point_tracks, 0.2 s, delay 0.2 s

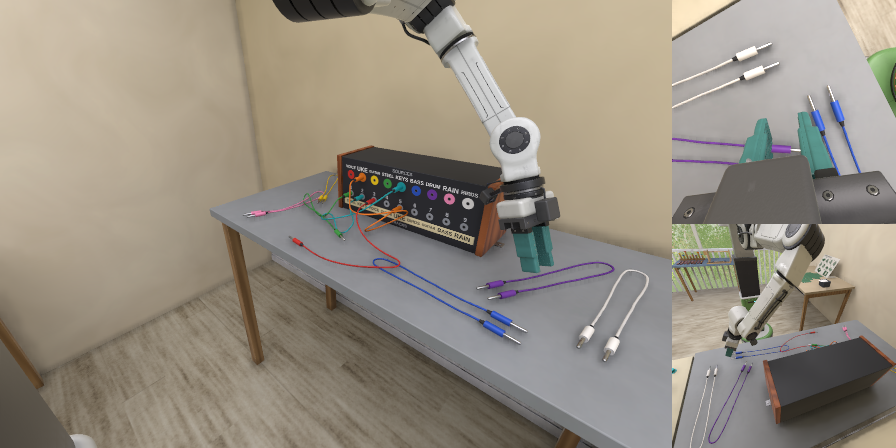R 367 70 559, 23 97 6, -88 24 -41, 30. Base. Camera 1289, -3 -89 -45
0: (523.5, 197.1, 0.551)
1: (544.3, 257.4, 0.569)
2: (527.5, 265.3, 0.549)
base: (0.000, 0.000, 0.000)

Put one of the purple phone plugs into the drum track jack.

0: (524.3, 198.2, 0.559)
1: (544.3, 259.5, 0.572)
2: (523.9, 265.6, 0.557)
